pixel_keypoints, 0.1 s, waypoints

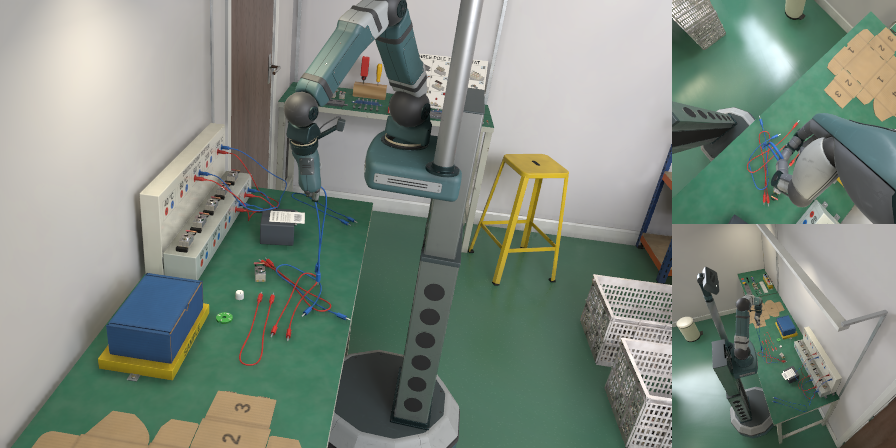R -49 -88 1531, 8 27 96, -4 96 -27, 0, tips 17 39 107, 19 52 109, 7 45 63. Base. Camera 1824, 8 -88 -47

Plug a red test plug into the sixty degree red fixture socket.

R476426477480449479479460478t501512493i503489493m500499501 B500500501
